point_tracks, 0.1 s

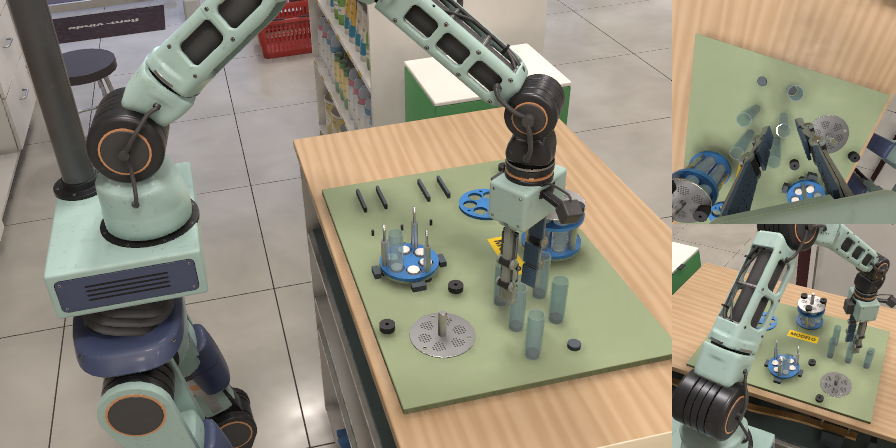R 269 83 1141, 6 82 56, -73 43 -54, 42. Base. Camera 832, -7 -82 -56
0: (524.6, 211.7, 1.074)
1: (531.1, 270.2, 1.158)
2: (505.8, 289.9, 1.124)
base: (0.000, 0.000, 0.000)

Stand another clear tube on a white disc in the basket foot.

0: (524.1, 213.9, 1.076)
1: (530.8, 272.2, 1.160)
2: (505.5, 291.9, 1.126)
